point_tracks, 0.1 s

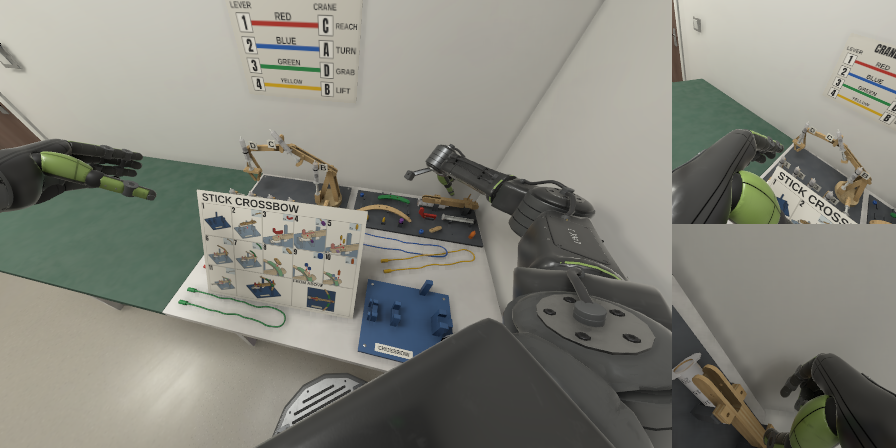R 413 -132 807, 56 62 54, 21 -74 64, 24, tips 15 19 124, 15 74 125, 6 43 75, -10 41 66, -21 39 59. L -312 -78 354, 61 4 79, 63 58 -52, 96, tips 15 12 123, 21 -106 124, 4 -106 125, -13 -107 122, -28 -104 102. Base. Head -24 49. Camera 624, 0 -66 -75
0: (439.4, 160.5, 0.742)
1: (450.4, 190.4, 0.793)
2: (449.0, 182.5, 0.821)
3: (0.015, 0.019, 0.124)
4: (0.015, 0.074, 0.125)
5: (0.006, 0.043, 0.075)
6: (-0.010, 0.041, 0.066)
7: (-0.021, 0.039, 0.059)
10: (2.1, 151.5, 0.259)
11: (144.6, 192.5, 0.324)
12: (132.0, 158.0, 0.384)
13: (0.015, 0.012, 0.123)
14: (0.021, -0.106, 0.124)
15: (0.004, -0.106, 0.125)
16: (-0.013, -0.107, 0.122)
17: (-0.028, -0.104, 0.102)
base: (0.000, 0.000, 0.000)
head: (-0.421, 0.850)

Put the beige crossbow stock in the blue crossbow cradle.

0: (439.3, 163.0, 0.745)
1: (450.3, 192.7, 0.795)
2: (448.8, 184.8, 0.824)
5: (0.006, 0.044, 0.074)
6: (-0.010, 0.040, 0.066)
10: (2.7, 151.6, 0.260)
11: (144.9, 192.4, 0.324)
12: (132.3, 158.0, 0.384)
